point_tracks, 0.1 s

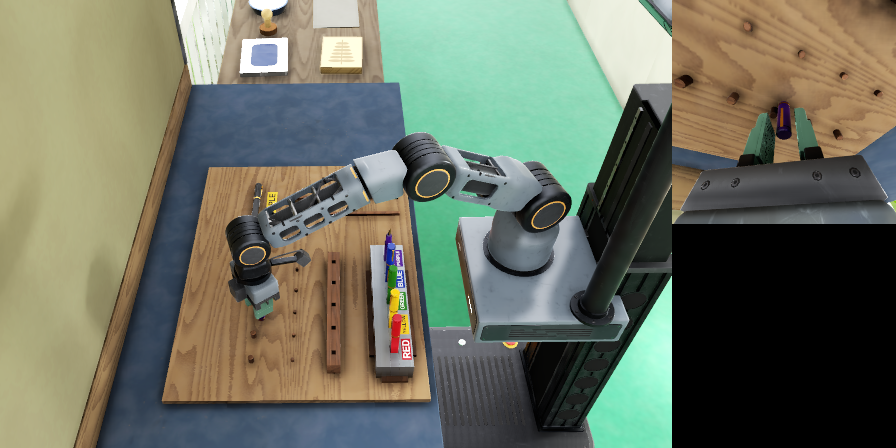R -154 159 1260, 1 68 73, 57 60 -57, 27. Base. Camera 1088, -1 -68 -73
0: (251.2, 264.7, 1.172)
1: (252.0, 294.9, 1.273)
2: (263.8, 310.8, 1.246)
base: (0.000, 0.000, 0.000)

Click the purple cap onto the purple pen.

0: (251.6, 267.0, 1.177)
1: (252.3, 296.9, 1.278)
2: (264.1, 312.8, 1.251)
